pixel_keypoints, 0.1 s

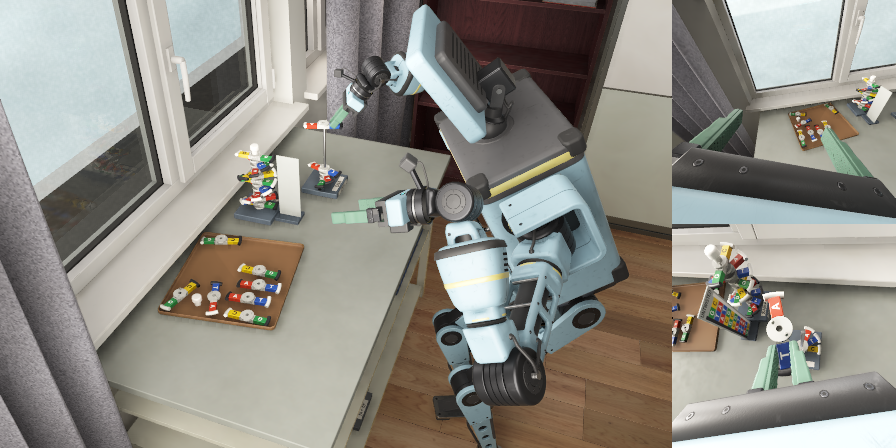R -6 -318 1853, -60 64 49, 0 -61 79, 17. L 31 -25 1127, -88 6 47, 45 -23 87, 110. Base. Camera 1140, 0 -79 -61

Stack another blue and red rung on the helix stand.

R521305502497349506497344498 B500500500
